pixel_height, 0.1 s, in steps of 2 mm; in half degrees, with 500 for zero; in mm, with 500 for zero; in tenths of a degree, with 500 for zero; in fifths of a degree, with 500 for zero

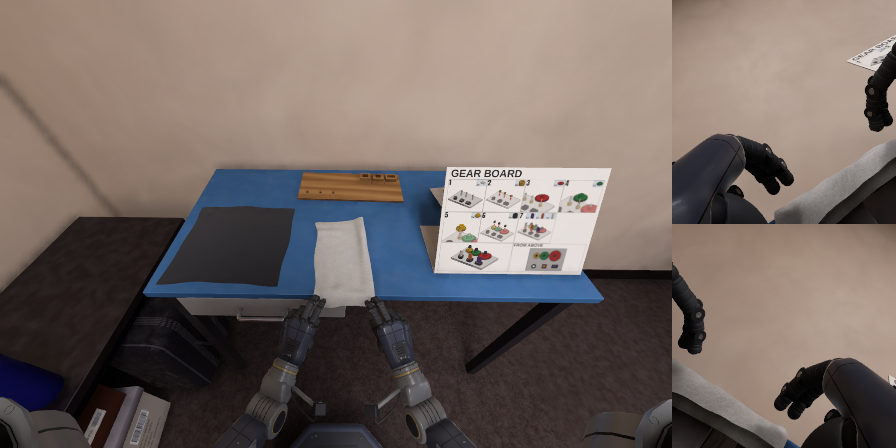R 94 642 299, -30 41 86, -13 -91 39, 52, tips 15 14 124, 23 80 125, 6 81 126, -10 40 66, -21 39 59. L -47 642 302, 33 40 85, -14 92 -38, 53, tips 15 -13 125, 24 -81 126, 6 -81 125, -10 -40 66, -22 -39 60. Base. Head 0 46. Camera 1478, 0 72 70, 100 0 0

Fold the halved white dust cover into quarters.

R369307417500500500501t500500500i500500500m500500500r500500500l500500500 L320305417500500500501t500500500i500500500m500500500r500500500l500500500
